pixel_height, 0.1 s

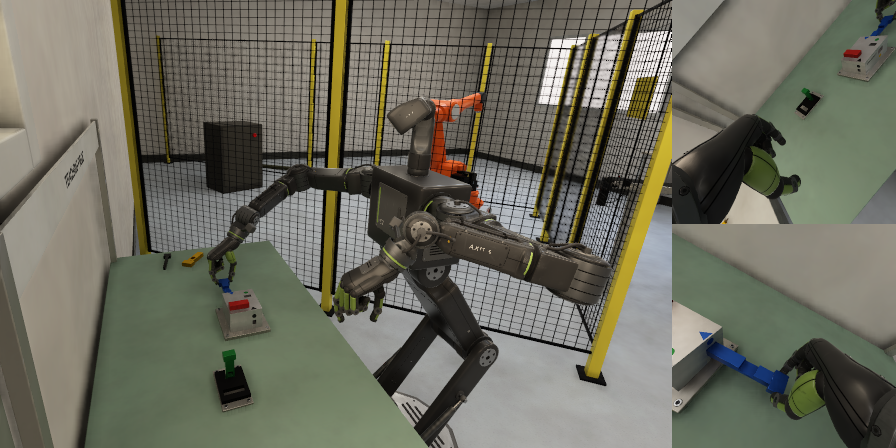R -338 630 1179, 11 97 -22, -89 0 -46, 17, tips 15 23 124, 15 65 125, 6 45 62, -10 43 56, -22 42 51. L 68 446 707, 0 100 0, 99 -1 12, 33, tips 15 -13 124, 15 -80 125, 6 -44 74, -10 -40 66, -22 -39 59. Base. Camera 680, 2 33 94, 100 -5 0

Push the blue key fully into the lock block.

R222280051500499500485t505539484i507463481m500499500r500500500l501499501 L356315234500500500499t500500500m500500499r500500500l501500499 B500500500
